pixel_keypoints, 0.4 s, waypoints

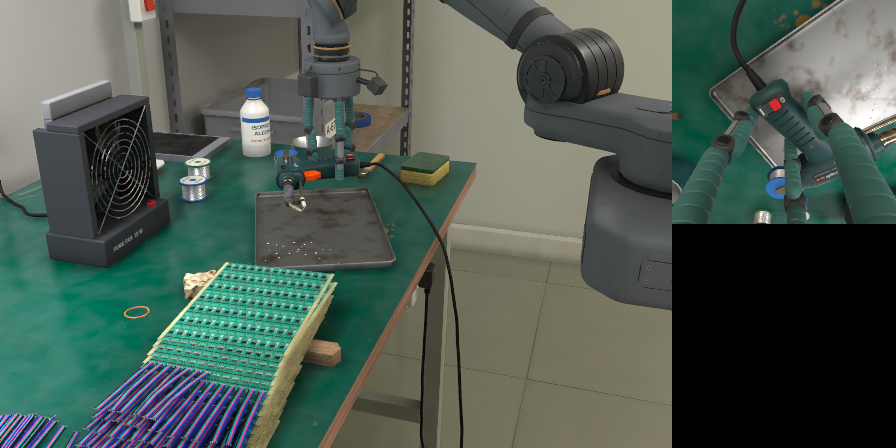R -4 -106 1404, 1 92 39, 28 37 -89, 59. Base. Camera 555, -1 -92 -40

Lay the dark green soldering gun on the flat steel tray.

R495338507490423504501441510 B500500500
